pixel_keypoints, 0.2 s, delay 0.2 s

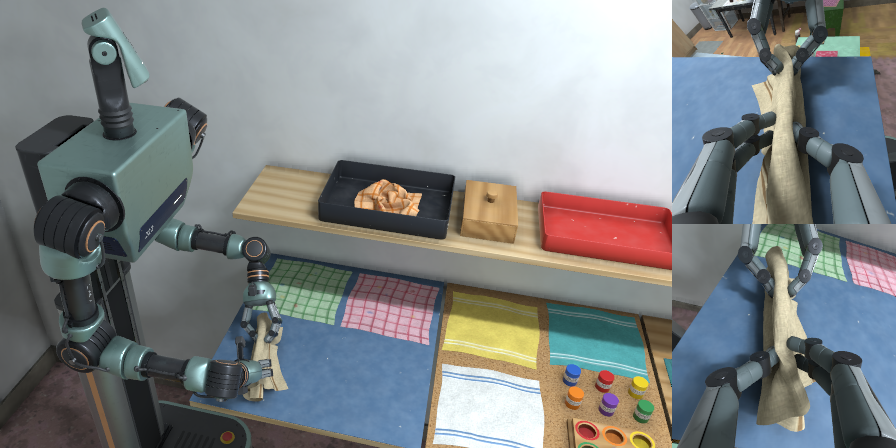R -199 359 1488, 16 14 98, 98 -14 -14, 7, tips 0 -11 144, 12 11 145, -12 16 147. L -195 300 1574, 9 96 -26, -98 13 14, 10, tips 0 12 145, 12 -15 146, -12 -15 145. Base. Camera 1975, 2 -82 -56

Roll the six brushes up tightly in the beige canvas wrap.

R406719498417712498424710499t500505498i500499499m500494498 L424599498423667498430666499t500495498i500506498m500502499 B500500500
